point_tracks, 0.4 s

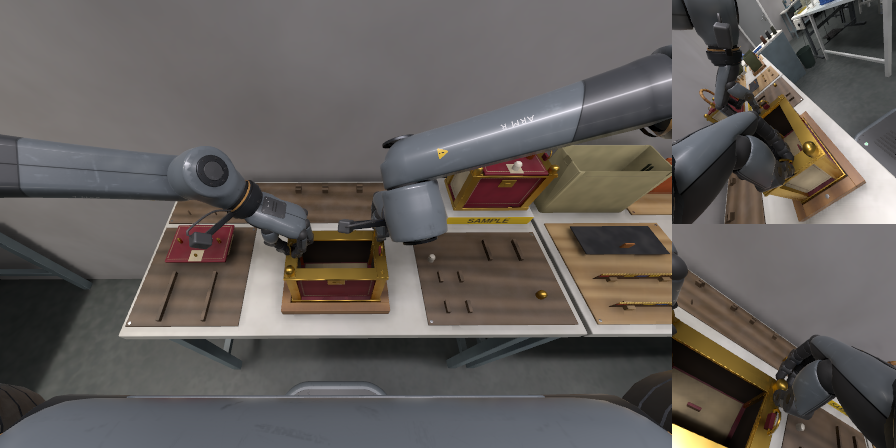R 90 14 574, -1 58 81, 7 -81 58, 10, tips 16 34 122, 25 63 124, 6 60 123, -13 41 62. L -88 52 548, 0 57 82, -100 0 0, 0, tips 17 -37 123, 24 -52 124, 6 -53 124, -14 -43 56. Base. Head 0 55. Camera 1405, 0 -57 -82
0: (387.6, 190.8, 0.476)
1: (378.5, 235.9, 0.565)
2: (378.2, 223.8, 0.582)
3: (0.016, 0.034, 0.122)
4: (0.025, 0.063, 0.124)
5: (0.006, 0.060, 0.123)
6: (-0.013, 0.041, 0.062)
10: (281.0, 212.7, 0.449)
11: (285.9, 249.0, 0.548)
12: (296.0, 248.9, 0.548)
13: (0.017, -0.037, 0.123)
14: (0.024, -0.052, 0.124)
15: (0.006, -0.053, 0.124)
16: (-0.014, -0.043, 0.056)
base: (0.000, 0.000, 0.000)
head: (-0.001, 0.960)

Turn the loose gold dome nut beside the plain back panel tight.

0: (387.2, 189.4, 0.477)
1: (375.1, 230.7, 0.572)
2: (382.0, 225.6, 0.579)
3: (0.021, 0.060, 0.112)
4: (0.024, 0.047, 0.119)
5: (0.006, 0.048, 0.118)
6: (-0.013, 0.041, 0.058)
10: (281.1, 213.8, 0.454)
11: (285.8, 249.7, 0.552)
12: (295.8, 249.7, 0.552)
13: (0.025, -0.075, 0.102)
14: (0.022, -0.031, 0.112)
15: (0.006, -0.035, 0.114)
16: (-0.013, -0.043, 0.056)
head: (0.001, 0.960)
